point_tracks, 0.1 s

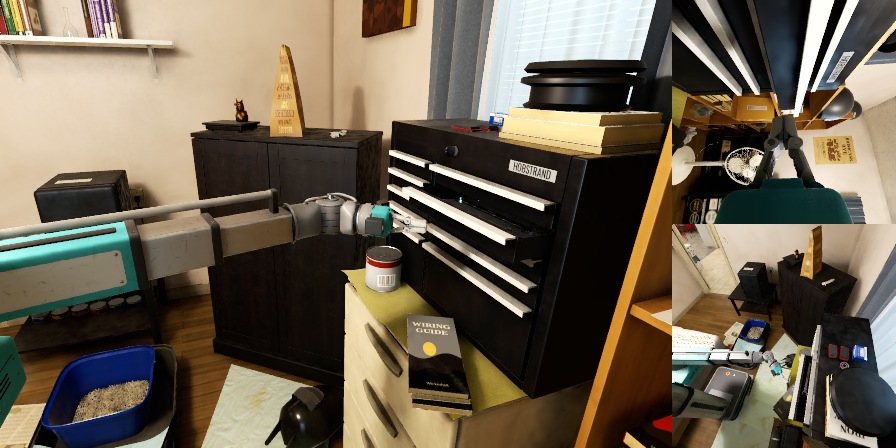R 171 5 775, 94 12 -32, 1 -94 -35, 0. Camera 583, 0 -94 -35
0: (362.6, 218.3, 0.813)
1: (419.6, 230.0, 0.779)
2: (420.4, 220.7, 0.772)

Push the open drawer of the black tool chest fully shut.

0: (367.5, 217.8, 0.820)
1: (424.3, 229.3, 0.786)
2: (425.1, 220.1, 0.779)
